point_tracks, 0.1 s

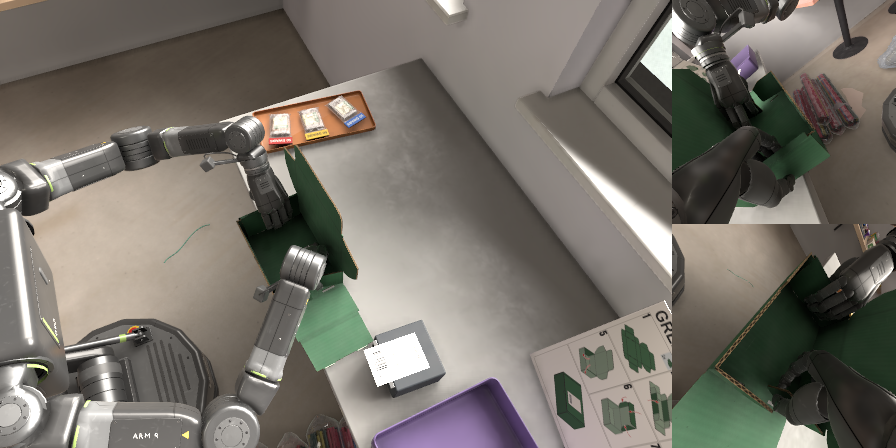R -37 136 1105, 37 58 72, -34 -64 69, 38, tips 20 43 123, 21 56 122, 3 136 116, -16 133 108, -28 100 105. L -171 -16 1190, -2 50 87, -46 -77 43, 12, tips 16 -39 123, 21 -66 124, 5 -66 124, -13 -67 120, -27 -79 109. Base. Camera 1817, 1 -50 -87
0: (296.4, 254.0, 1.019)
1: (323.0, 291.2, 1.085)
2: (315.0, 273.1, 1.125)
3: (0.020, 0.043, 0.123)
4: (0.021, 0.056, 0.122)
5: (0.003, 0.136, 0.116)
6: (-0.016, 0.133, 0.108)
7: (-0.028, 0.100, 0.105)
10: (260.3, 189.8, 1.085)
11: (263.4, 211.8, 1.197)
12: (268.7, 221.8, 1.183)
13: (0.016, -0.039, 0.123)
14: (0.021, -0.066, 0.124)
15: (0.005, -0.066, 0.124)
16: (-0.013, -0.067, 0.120)
17: (-0.027, -0.079, 0.109)
base: (0.000, 0.000, 0.000)

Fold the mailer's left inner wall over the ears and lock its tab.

0: (295.8, 255.8, 1.033)
1: (320.9, 291.4, 1.101)
2: (315.0, 278.6, 1.132)
3: (0.022, 0.065, 0.113)
4: (0.021, 0.045, 0.117)
5: (0.005, 0.136, 0.116)
6: (-0.015, 0.134, 0.108)
10: (259.9, 188.5, 1.084)
11: (264.8, 213.4, 1.191)
12: (268.0, 219.5, 1.182)
13: (0.019, -0.071, 0.105)
14: (0.020, -0.059, 0.122)
15: (0.005, -0.057, 0.121)
16: (-0.013, -0.065, 0.120)
17: (-0.027, -0.078, 0.109)
